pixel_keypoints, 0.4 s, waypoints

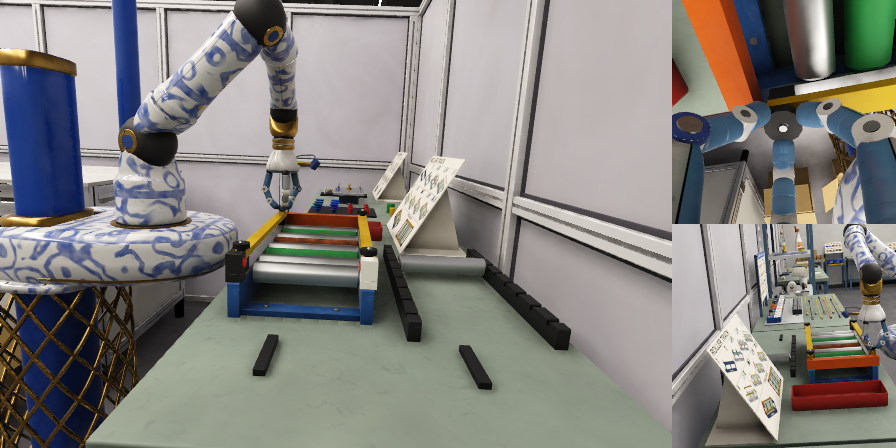R -146 -53 1104, -4 98 20, -69 12 -71, 23, tips 0 -20 146, 16 10 146, -17 10 145. Base. Camera 286, 4 -98 -19

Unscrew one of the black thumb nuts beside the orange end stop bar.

R447404500453469502438471497t500499500i501501500m499501500 B500500500
